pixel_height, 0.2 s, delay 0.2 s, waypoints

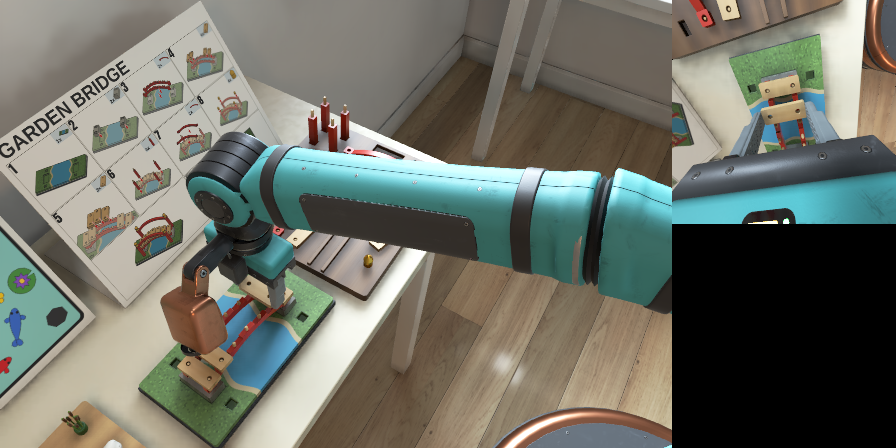R -114 692 432, 0 100 0, 82 0 -57, 58. Camera 786, -1 79 62, 100 1 0

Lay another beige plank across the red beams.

R257286093500500500488
